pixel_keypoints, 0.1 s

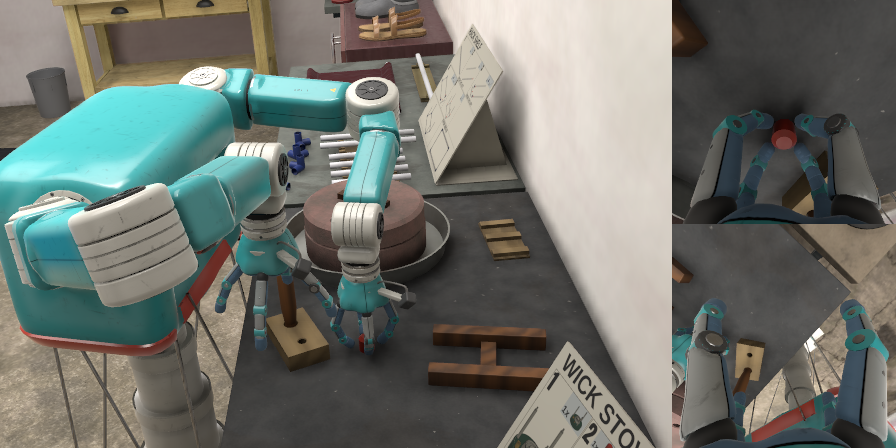R -84 119 1064, 7 88 47, -98 -1 18, 126, tips 0 -79 120, 78 0 120, 0 79 120, -78 0 120. L 50 190 1263, 8 88 46, 11 45 -88, 36, tips 0 25 123, 24 0 123, 0 -25 123, -25 0 122. Base. Camera 785, -8 -88 -47

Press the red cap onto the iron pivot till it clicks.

Rt500500500i500500500m500500499r500500500 L524578500532683503527657498t500496500i496500500m500504500r504500500 B500500500
